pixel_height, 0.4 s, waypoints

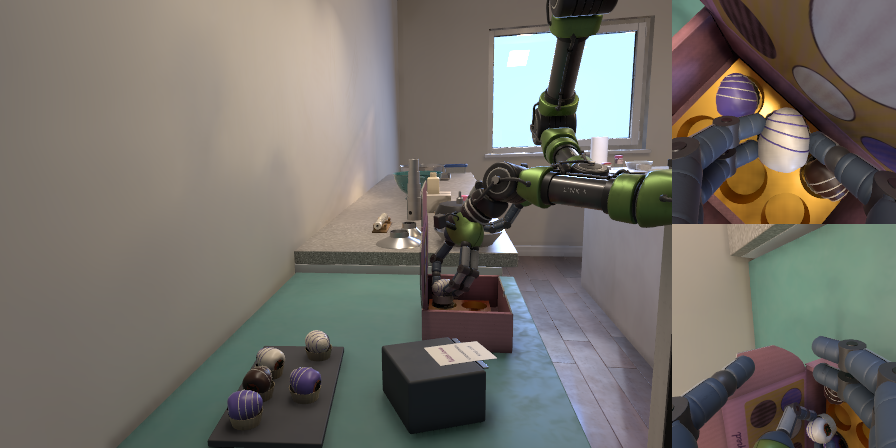R 314 199 1122, -77 57 28, 58 81 -7, 44, tips 0 -31 146, 12 29 147, -12 30 147. L 206 311 961, -38 91 -18, -43 0 90, 32, tips 0 26 145, 12 -22 146, -12 -25 146. Base. Camera 394, -1 18 98, 100 4 0

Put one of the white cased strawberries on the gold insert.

R476214196500500500501t500499500i500500500m500500500 L444303044500500500485t500493498i500506498m500507498
